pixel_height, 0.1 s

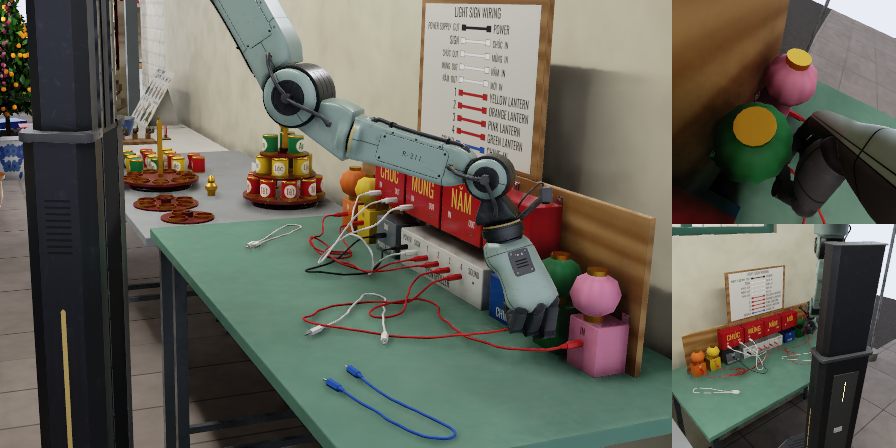R 322 508 1407, 7 90 44, 34 39 -85, 0, tips 23 43 129, 25 65 131, 9 55 75, -13 51 67. Base. Camera 546, 0 23 97, 100 -2 0

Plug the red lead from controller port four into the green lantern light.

R530328038500500500501t503512494i502489493m500500501r500500500 B500500500
